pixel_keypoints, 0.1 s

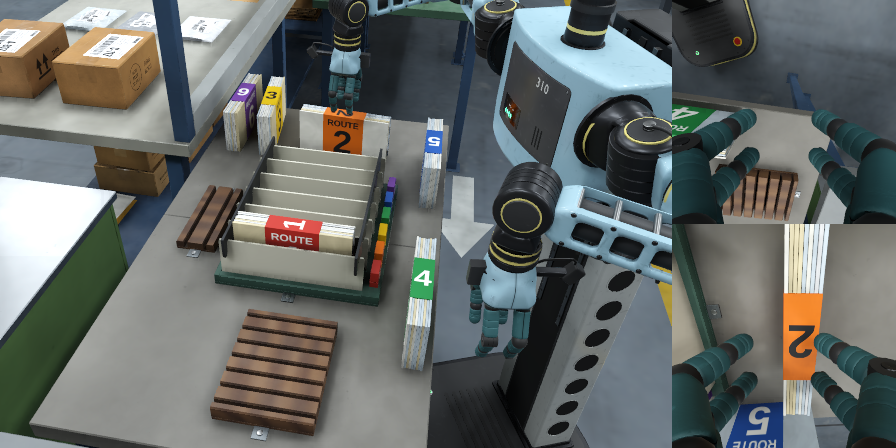R 21 -288 1458, -3 79 62, 24 -60 77, 47, tips 19 -32 131, 19 32 131, -19 32 131, -19 -32 131. L 210 145 835, -2 78 62, -3 62 -78, 43, tips 19 30 131, 19 -30 131, -19 -29 131, -19 30 132. Base. Camera 811, 2 -78 -62

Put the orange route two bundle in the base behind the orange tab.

R511244514506327512513306515t500500500i500500500m500500500r500500500 L672561500658688498650631502t500500500i500499500m500500500r500500500 B500500500
